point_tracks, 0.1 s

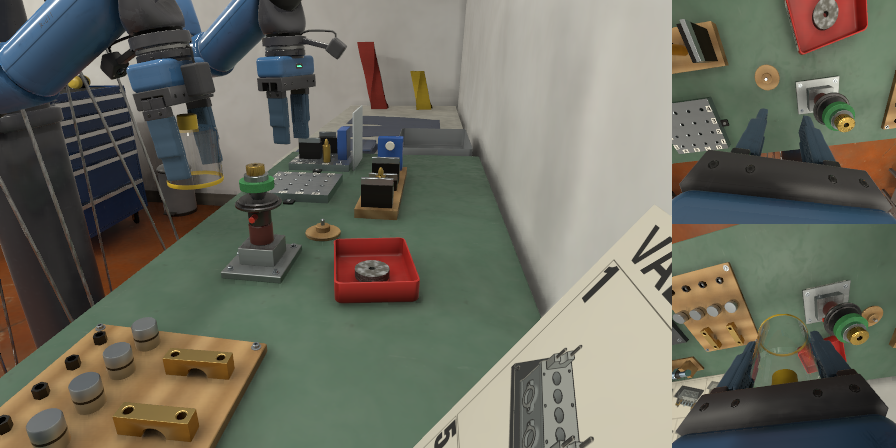R -181 -80 559, 17 93 34, 23 -37 90, 71. L -75 -153 740, 4 93 36, -50 33 -80, 46. Camera 340, -2 -92 -38
0: (166.1, 62.4, 0.518)
1: (174.2, 170.0, 0.518)
2: (211.3, 152.7, 0.600)
10: (284.8, 57.2, 0.696)
11: (279.0, 136.1, 0.714)
12: (301.6, 129.7, 0.766)

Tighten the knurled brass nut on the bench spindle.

0: (193.6, 60.5, 0.553)
1: (208.6, 159.9, 0.560)
2: (228.0, 146.4, 0.633)
10: (301.9, 56.9, 0.739)
11: (298.5, 131.6, 0.755)
12: (315.0, 125.4, 0.810)
